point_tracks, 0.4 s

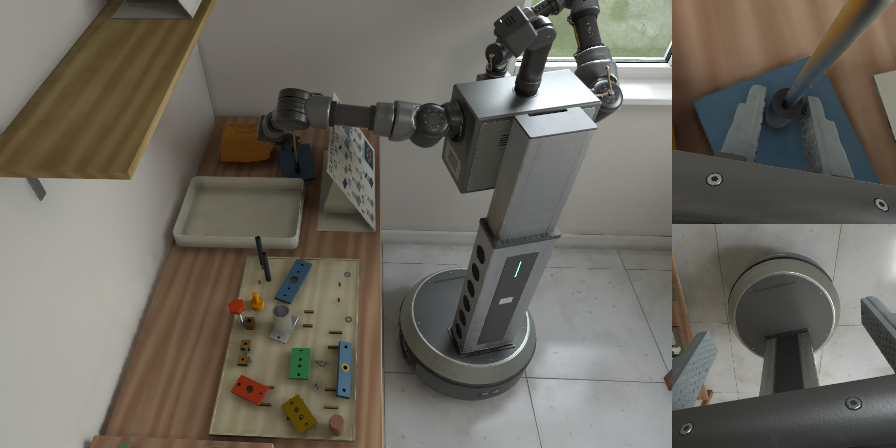R 542 -422 1839, 2 68 73, 98 -16 12, 110. L -159 -303 1943, 33 5 94, 89 32 -33, 28. Base. Camera 2063, -2 -68 -73
0: (493.9, 74.5, 1.752)
1: (469.8, 107.0, 1.832)
2: (504.2, 102.2, 1.847)
10: (278.9, 135.9, 1.830)
11: (298.2, 144.1, 1.935)
12: (287.1, 140.7, 1.951)
base: (0.000, 0.000, 0.000)

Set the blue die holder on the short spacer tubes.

10: (276.3, 137.5, 1.817)
11: (295.9, 145.8, 1.922)
12: (284.8, 142.3, 1.938)
